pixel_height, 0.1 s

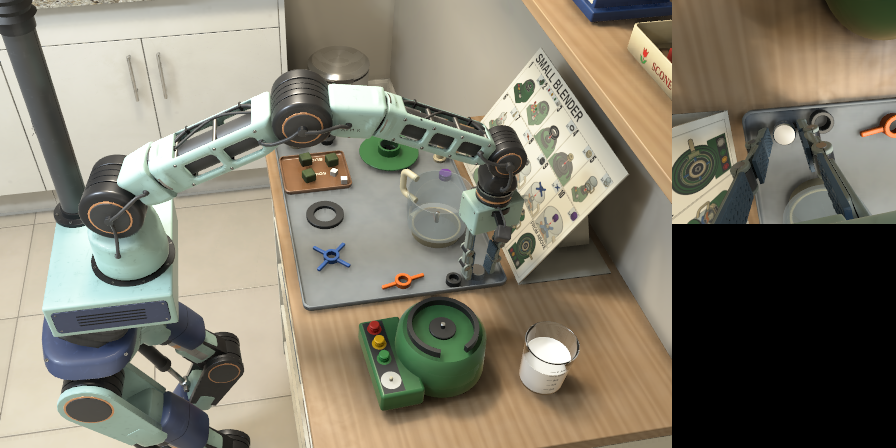R 280 1044 961, 0 100 0, -94 0 -34, 36. Base. Camera 1080, 0 70 72, 100 0 0

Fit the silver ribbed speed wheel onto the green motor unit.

R477265033 B500500500
